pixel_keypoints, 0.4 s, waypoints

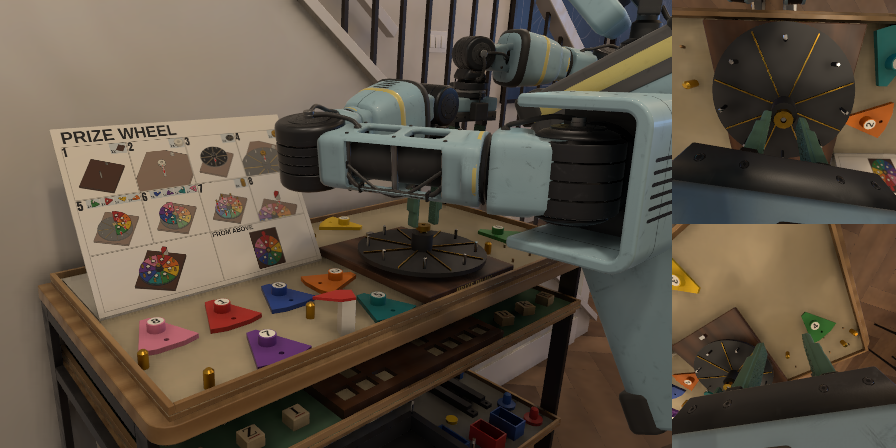R 278 -150 1224, -2 95 30, 91 -11 40, 50. L 162 -10 1050, -3 95 30, -88 12 -45, 35. Base. Camera 408, 2 -95 -30

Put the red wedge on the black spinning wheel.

R632310500 L527392420511500414536491431 B500500500
